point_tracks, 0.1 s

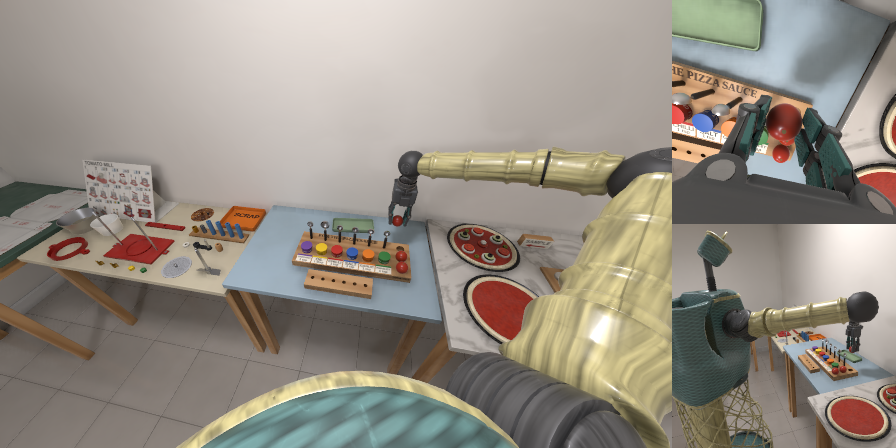R 245 -23 888, -1 74 67, 98 13 -13, 43. Base. Head -24 41. Camera 741, 0 -75 -66
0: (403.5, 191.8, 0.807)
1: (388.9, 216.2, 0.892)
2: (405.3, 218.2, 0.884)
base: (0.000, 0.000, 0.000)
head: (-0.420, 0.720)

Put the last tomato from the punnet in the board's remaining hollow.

0: (409.0, 197.4, 0.798)
1: (394.1, 221.8, 0.882)
2: (410.4, 223.7, 0.873)
